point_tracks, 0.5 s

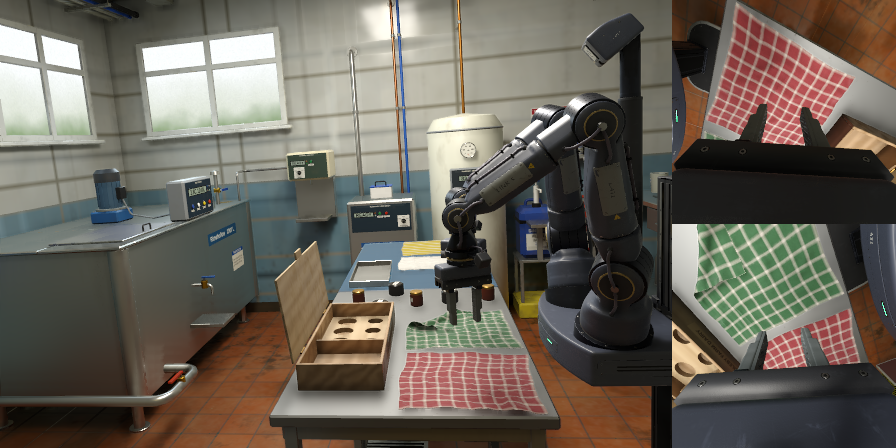R 345 160 1450, 9 98 16, 83 1 -55, 44. L 280 202 1178, 9 98 15, -98 11 -17, 43. Base. Camera 1433, -8 -99 -15
0: (462.0, 238.8, 1.431)
1: (453.0, 282.0, 1.467)
2: (475.9, 283.8, 1.432)
10: (461.1, 262.3, 1.160)
11: (450.3, 318.3, 1.173)
12: (477.7, 314.1, 1.184)
base: (0.000, 0.000, 0.000)

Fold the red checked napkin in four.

0: (462.1, 277.9, 1.375)
1: (454.9, 323.2, 1.399)
2: (473.6, 323.4, 1.387)
10: (463.7, 311.2, 1.120)
11: (454.7, 366.3, 1.143)
12: (478.0, 366.1, 1.134)
